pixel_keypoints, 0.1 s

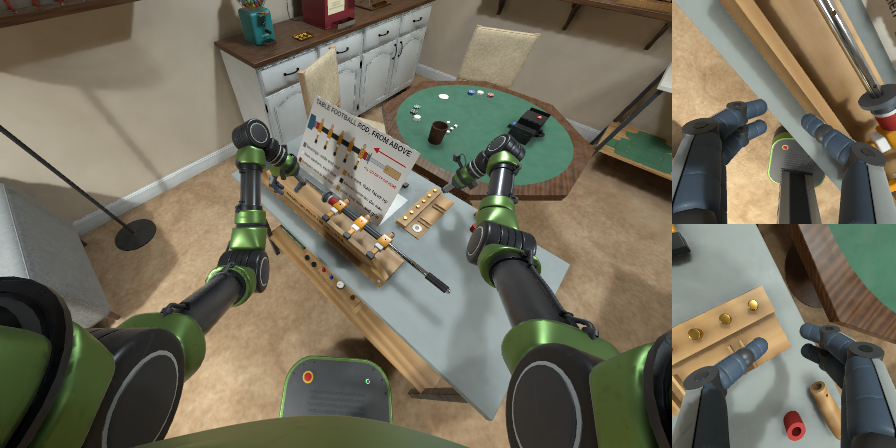R 446 -139 915, 10 18 98, 90 -43 -1, 32, tips 0 -25 145, 12 24 147, -12 25 147. L -162 -120 826, -5 47 88, 100 2 5, 34, tips 0 26 145, 12 -25 146, -12 -25 146. Base. Camera 1543, 0 -57 -82

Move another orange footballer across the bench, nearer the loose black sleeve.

R629426500608449500623439500t500500500i500501500m500500500 L447411500461447501442446500t500500500i500500500m500500500 B508490555
